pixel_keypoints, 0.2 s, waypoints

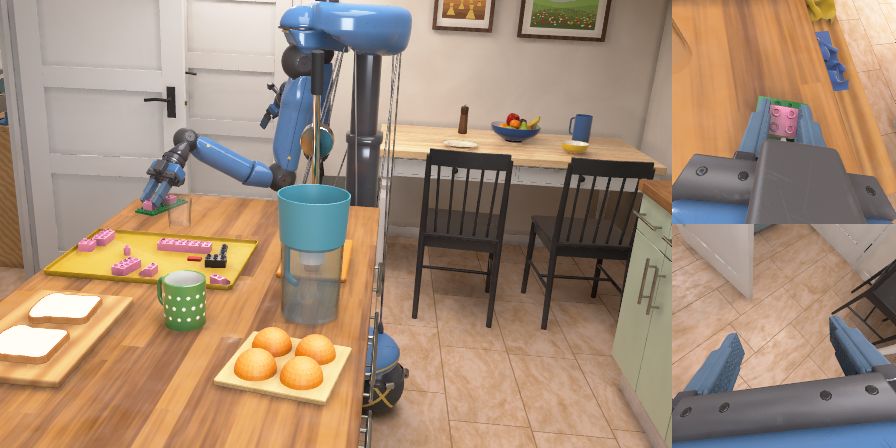R -276 -446 2878, -40 42 82, 63 -52 57, 94. L -529 -67 1914, -36 83 -44, -90 -18 39, 30. Base. Camera 599, 5 -95 -32

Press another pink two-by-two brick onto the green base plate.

R444320500 L334419501312468499318470505 B500500500
